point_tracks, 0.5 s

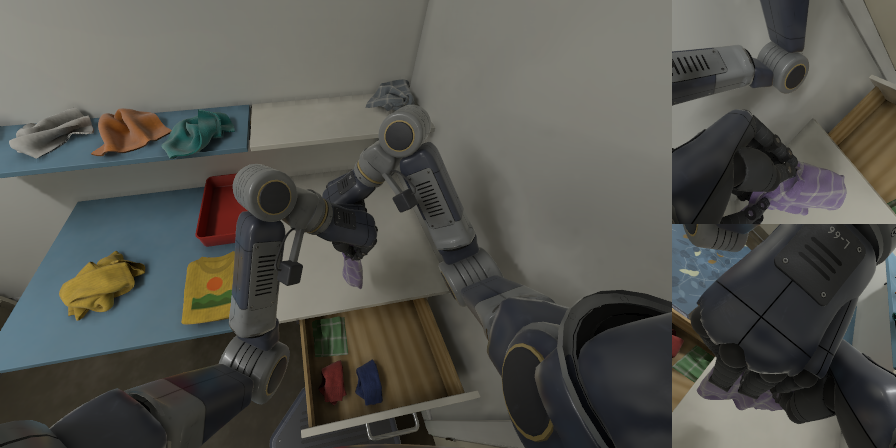R 24 3 556, 13 52 84, -98 21 2, 0, tips 16 42 122, 23 53 125, 8 52 125, -12 47 122, -28 49 109. L 39 57 503, 9 46 88, -99 8 6, 0, tips 14 -41 125, 22 -49 125, 4 -49 126, -13 -47 122, -27 -48 109. Base. Head -10 52. Camera 1519, 0 -61 -79
0: (339.7, 189.2, 0.455)
1: (350.4, 223.2, 0.556)
2: (341.4, 225.1, 0.556)
3: (0.016, 0.042, 0.122)
4: (0.023, 0.053, 0.125)
5: (0.008, 0.052, 0.125)
6: (-0.012, 0.047, 0.122)
7: (-0.028, 0.049, 0.109)
10: (352.8, 223.9, 0.397)
11: (349.6, 252.2, 0.504)
12: (359.7, 251.4, 0.503)
13: (0.014, -0.041, 0.125)
14: (0.022, -0.049, 0.125)
15: (0.004, -0.049, 0.126)
16: (-0.013, -0.047, 0.122)
17: (-0.027, -0.048, 0.109)
base: (0.000, 0.000, 0.000)
head: (-0.174, 0.906)

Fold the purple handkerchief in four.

0: (340.9, 189.9, 0.453)
1: (351.3, 223.8, 0.554)
2: (342.3, 225.7, 0.554)
3: (0.020, 0.075, 0.103)
4: (0.019, 0.030, 0.114)
5: (0.005, 0.040, 0.119)
10: (354.1, 225.0, 0.395)
11: (350.6, 253.1, 0.502)
12: (360.7, 252.3, 0.500)
13: (0.021, -0.084, 0.099)
14: (0.018, -0.025, 0.112)
15: (0.005, -0.036, 0.119)
16: (-0.013, -0.048, 0.122)
17: (-0.028, -0.049, 0.109)
base: (0.053, 0.015, 0.002)
